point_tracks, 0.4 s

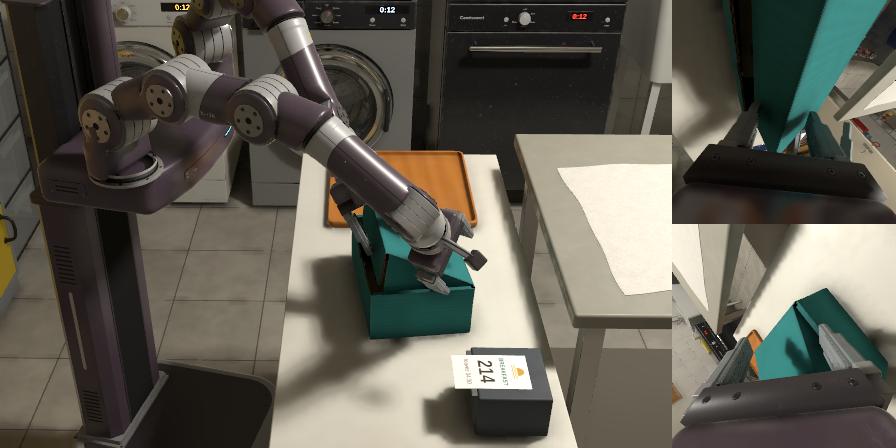R 194 60 1498, 37 34 86, -41 90 -17, 93. L 88 23 1545, 47 86 18, 88 -45 -16, 64. Base. Camera 986, 0 -85 -53
0: (430.9, 235.4, 1.395)
1: (464.2, 228.3, 1.508)
2: (437.9, 289.5, 1.488)
10: (353.5, 175.9, 1.523)
11: (407.7, 225.7, 1.538)
12: (364.6, 247.3, 1.552)
base: (0.000, 0.000, 0.000)

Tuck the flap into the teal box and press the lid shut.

0: (430.6, 237.6, 1.397)
1: (463.9, 229.9, 1.510)
2: (437.4, 291.4, 1.491)
10: (347.3, 184.2, 1.530)
11: (405.9, 229.9, 1.543)
12: (360.1, 255.6, 1.560)
